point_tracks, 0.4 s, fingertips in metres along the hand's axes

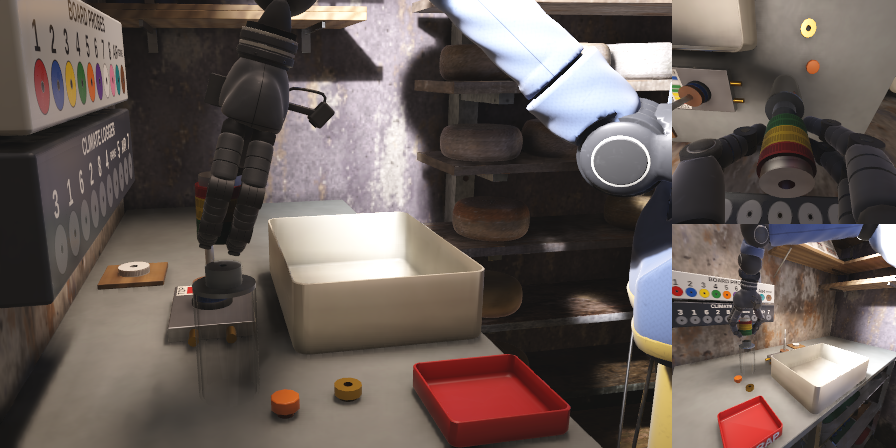R -122 0 667, -27 94 19, 18 24 -95, 44, tips 0 -33 176, 15 33 178, -15 33 178. Base. Camera 1222, -1 -97 -24
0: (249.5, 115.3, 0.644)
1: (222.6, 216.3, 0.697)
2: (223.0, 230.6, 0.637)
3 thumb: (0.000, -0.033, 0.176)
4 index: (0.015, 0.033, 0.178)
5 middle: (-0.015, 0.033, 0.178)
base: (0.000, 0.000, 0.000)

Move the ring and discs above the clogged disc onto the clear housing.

0: (249.1, 123.6, 0.648)
1: (222.5, 225.3, 0.694)
2: (222.8, 236.6, 0.647)
3 thumb: (0.000, -0.021, 0.173)
4 index: (0.015, 0.024, 0.175)
5 middle: (-0.015, 0.024, 0.176)
